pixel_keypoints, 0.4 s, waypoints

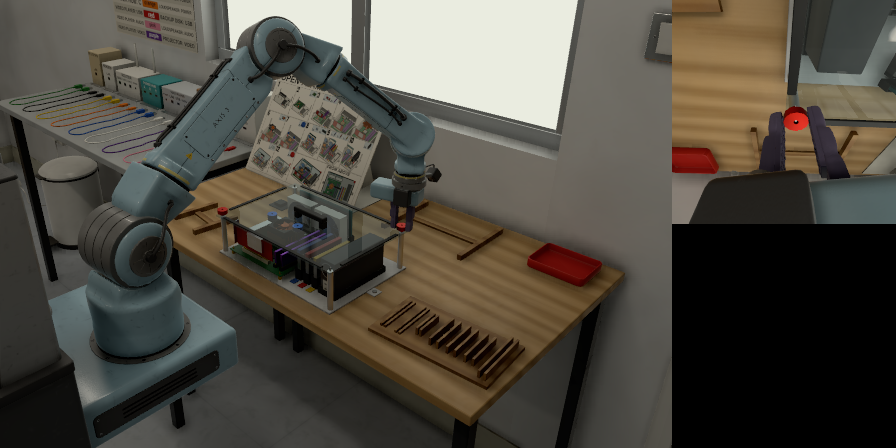R 147 1 1355, -1 89 46, -88 -22 42, 21. Base. Camera 742, 0 -89 -46

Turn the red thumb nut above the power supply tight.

R573418503583501504557494504 B500500500
